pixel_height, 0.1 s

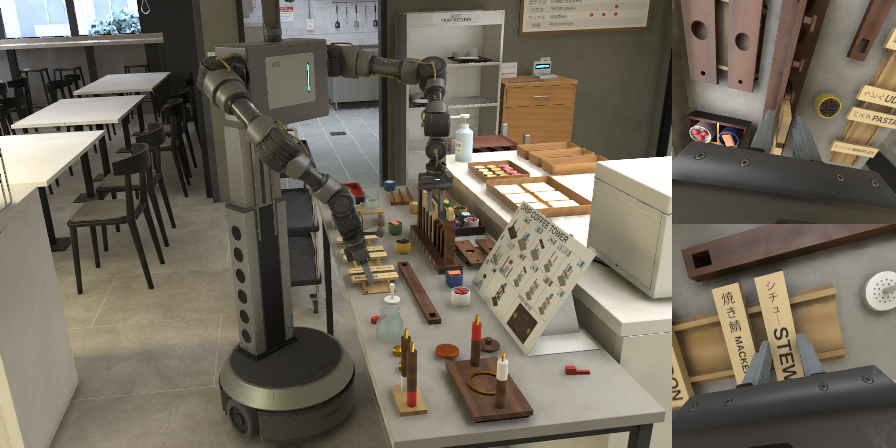R 77 830 1770, 33 94 4, 14 0 -99, 35. L 319 692 2017, 0 100 0, -99 0 -12, 26. Base. Camera 855, -1 35 94, 100 3 0

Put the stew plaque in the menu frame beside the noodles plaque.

R368273031500500500490 L434205169 B500500500
